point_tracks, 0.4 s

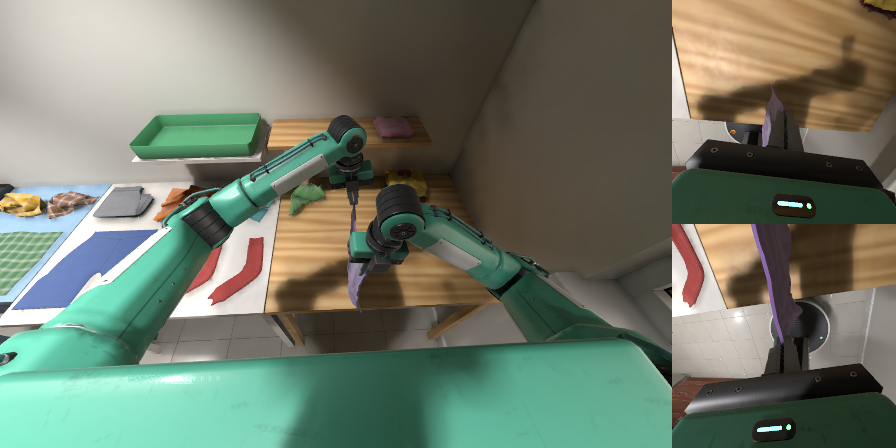R 66 108 527, -18 61 77, 98 7 18, 3. L 52 -71 666, 13 60 79, 99 -12 -8, 3. Base. Head -3 52. Camera 793, 0 -62 -79
0: (380.0, 240.9, 0.435)
1: (358.3, 268.9, 0.525)
2: (367.5, 269.2, 0.529)
10: (349.1, 166.8, 0.572)
11: (356.3, 198.6, 0.665)
12: (348.8, 199.6, 0.667)
base: (0.000, 0.000, 0.000)
head: (-0.051, 0.900)

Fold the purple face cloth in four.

0: (373.5, 248.2, 0.436)
1: (356.4, 272.2, 0.532)
2: (364.7, 272.1, 0.535)
10: (349.8, 168.7, 0.583)
11: (354.6, 201.6, 0.673)
12: (347.8, 202.3, 0.674)
